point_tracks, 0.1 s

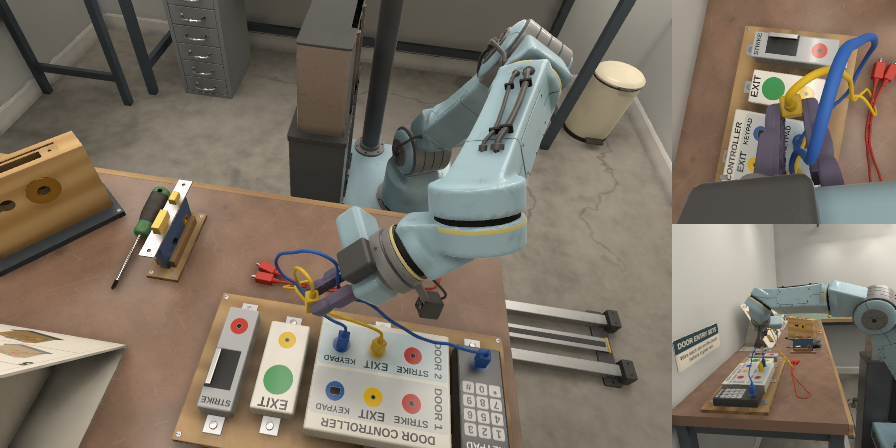R -15 88 472, -75 51 42, -19 -78 60, 14. Base. Camera 598, 6 -63 -78
0: (410.2, 249.7, 0.422)
1: (323.8, 315.0, 0.462)
2: (318.7, 288.3, 0.482)
base: (0.000, 0.000, 0.000)

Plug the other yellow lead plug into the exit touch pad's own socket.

0: (408.4, 250.0, 0.421)
1: (321.0, 309.9, 0.465)
2: (317.9, 293.8, 0.477)
